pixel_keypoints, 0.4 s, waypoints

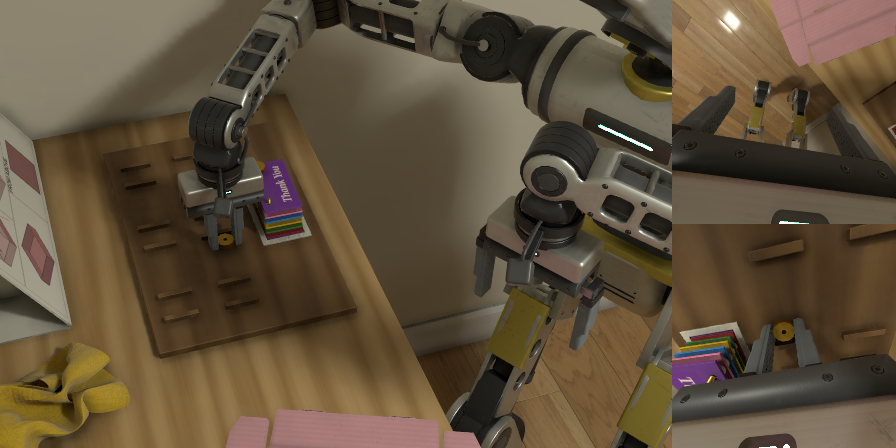R -162 19 1631, -1 73 68, -94 23 -27, 24. L 210 93 1210, -1 73 68, -77 -44 46, 110. Base. Camera 1159, 1 -73 -68

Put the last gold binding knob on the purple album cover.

R391380481405467485386487479 L707506500 B500500500
